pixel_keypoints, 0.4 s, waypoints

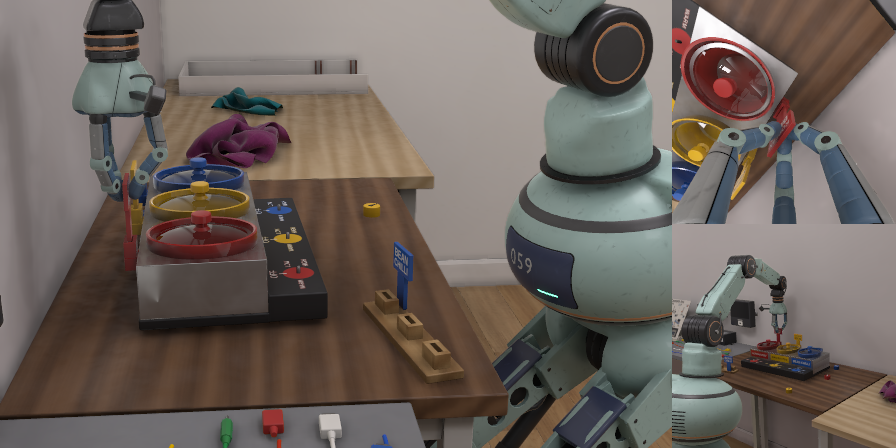R -249 -42 1057, 0 95 30, -98 6 -18, 0, tips 0 -11 146, 5 4 146, -5 4 146. Base. Camera 456, 0 -95 -32

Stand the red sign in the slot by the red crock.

R280304503305454505271458501t500521488i475485479m524486479 B500500500
